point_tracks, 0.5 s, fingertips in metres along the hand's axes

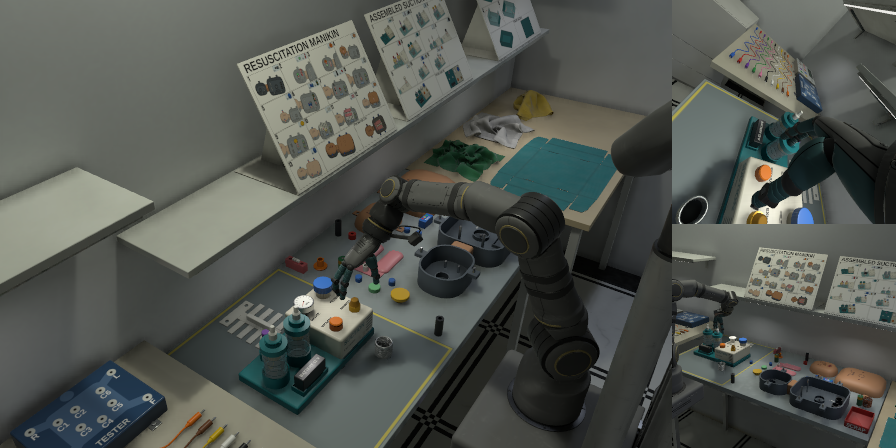R 48 133 1264, 3 85 53, -87 28 -40, 75, tips 13 -5 105, 20 83 106, 5 83 105. Base. Camera 1018, 0 -84 -55
0: (357.2, 238.6, 1.200)
1: (376.4, 278.4, 1.283)
2: (338.2, 292.8, 1.245)
3 thumb: (0.013, -0.005, 0.105)
4 index: (0.020, 0.083, 0.106)
5 middle: (0.005, 0.083, 0.105)
base: (0.000, 0.000, 0.000)

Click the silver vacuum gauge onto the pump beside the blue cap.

done
